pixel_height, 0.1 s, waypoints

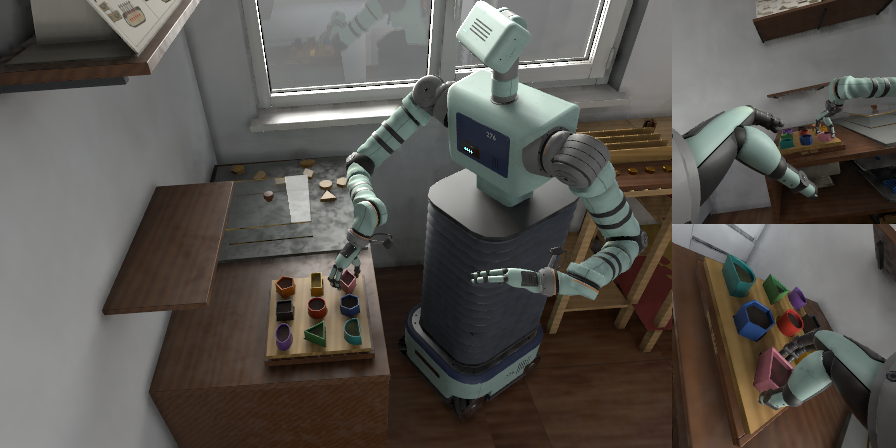R -23 949 918, 0 100 -1, -81 0 -59, 52, tips 13 7 105, 20 71 105, 5 72 106. L 321 842 799, -62 62 48, 78 53 33, 81, tips 13 10 103, 18 -89 104, 3 -90 105. Base. Camera 1005, -4 63 78, 100 6 0

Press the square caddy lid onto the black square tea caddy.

R346278060500500500501t500500500i500500500m500500500 L487278163500500500500 B500500500
